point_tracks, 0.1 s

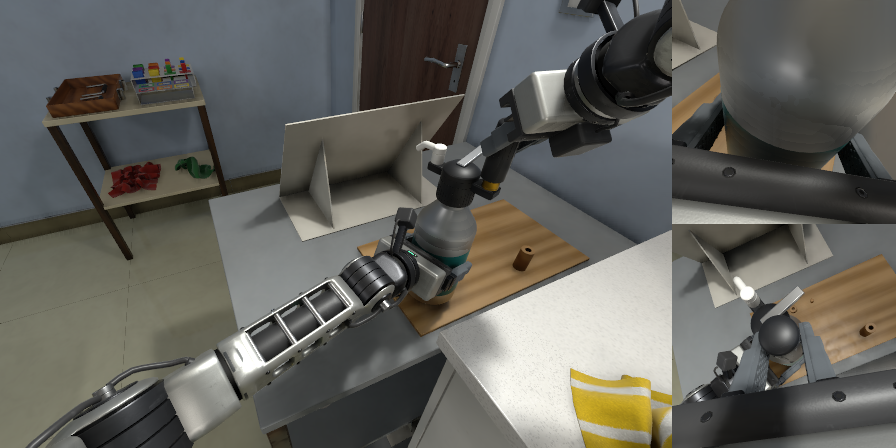R 211 -100 401, -14 14 98, 98 -14 16, 30. L 185 51 578, 70 -15 70, 67 48 -57, 93. Base. Head -15 40. Camera 1309, 0 -77 -64
0: (593.2, 90.5, 0.283)
1: (486.1, 144.9, 0.397)
2: (522.0, 141.0, 0.405)
10: (400.9, 267.7, 0.494)
11: (466.4, 269.1, 0.546)
12: (412.3, 235.7, 0.610)
base: (0.000, 0.000, 0.000)
head: (-0.263, 0.698)

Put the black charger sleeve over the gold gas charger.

0: (588.8, 99.3, 0.288)
1: (494.9, 149.4, 0.404)
2: (509.4, 147.8, 0.407)
10: (400.9, 267.7, 0.494)
11: (463.6, 267.4, 0.549)
12: (414.5, 237.0, 0.607)
